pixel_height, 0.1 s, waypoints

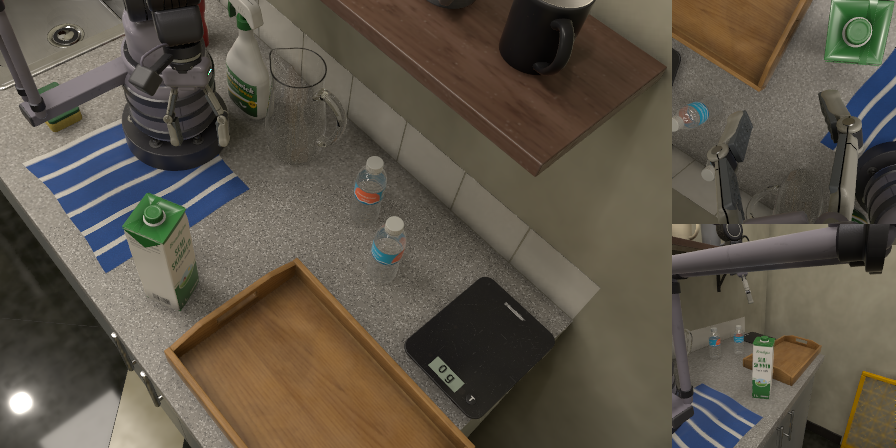R -124 670 570, 12 94 -31, -99 14 7, 50. Camera 1031, 7 83 55, 100 -8 0

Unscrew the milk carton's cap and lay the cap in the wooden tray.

R186145351510551489500
